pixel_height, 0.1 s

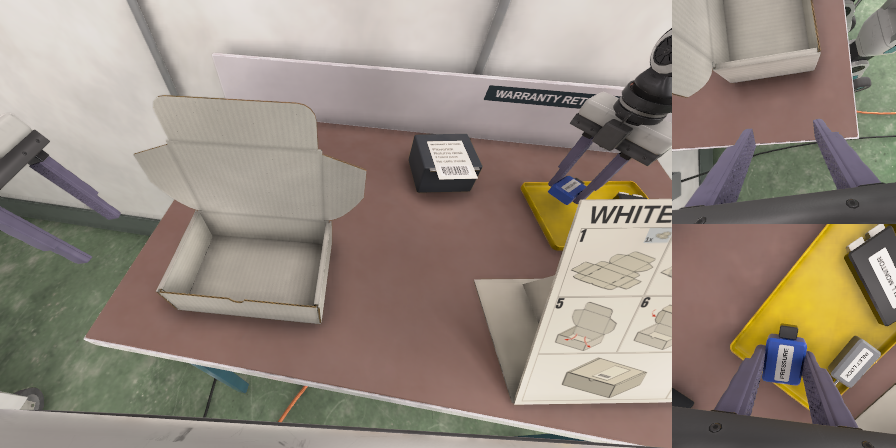R 459 436 413, 0 100 0, 54 0 -84, 43. L -367 376 263, 34 94 -3, -10 0 -99, 70. Head 3 53. Camera 494, 0 80 60, 100 0 0

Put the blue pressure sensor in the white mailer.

R570178097500496500490 L093232118 E500500
